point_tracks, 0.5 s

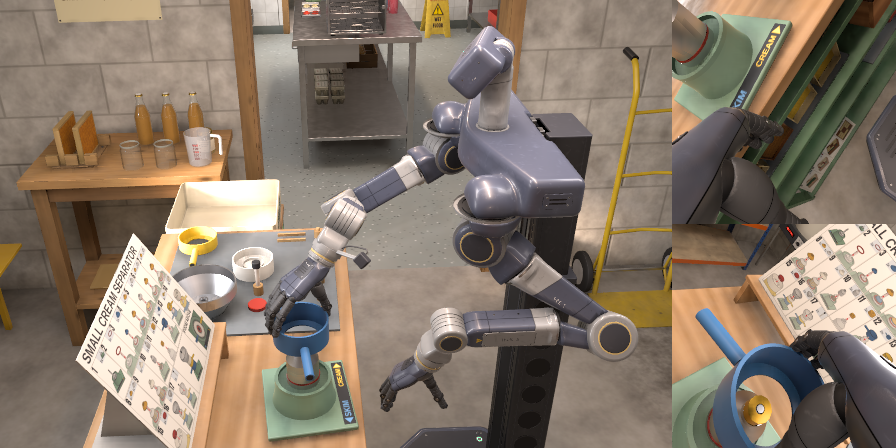R -71 207 1405, -2 88 47, -83 25 -51, 96, tips 15 -14 121, 21 114 118, 4 114 121, -12 109 121, -28 106 100. L 174 383 1443, 25 87 42, 89 -4 -45, 96, tips 15 12 123, 21 -106 124, 4 -106 125, -13 -107 121, -28 -104 102. Base. Camera 1093, -2 -87 -49
0: (301.2, 273.2, 1.348)
1: (324.3, 312.7, 1.434)
2: (277.4, 330.6, 1.376)
3: (0.015, -0.014, 0.121)
4: (0.021, 0.114, 0.118)
5: (0.004, 0.114, 0.121)
6: (-0.012, 0.109, 0.121)
7: (-0.028, 0.106, 0.100)
10: (404.1, 356.5, 1.392)
11: (441.2, 402.6, 1.417)
12: (390.4, 398.1, 1.469)
13: (0.015, 0.012, 0.123)
14: (0.021, -0.106, 0.124)
15: (0.004, -0.106, 0.125)
16: (-0.013, -0.107, 0.121)
17: (-0.028, -0.104, 0.102)
base: (0.000, 0.000, 0.000)

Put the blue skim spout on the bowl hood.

0: (302.7, 305.1, 1.386)
1: (325.0, 342.0, 1.472)
2: (279.4, 360.4, 1.413)
3: (0.013, -0.007, 0.122)
4: (0.021, 0.109, 0.121)
5: (0.004, 0.108, 0.123)
6: (-0.011, 0.105, 0.122)
10: (403.8, 356.0, 1.393)
11: (441.0, 402.0, 1.418)
12: (390.2, 397.6, 1.470)
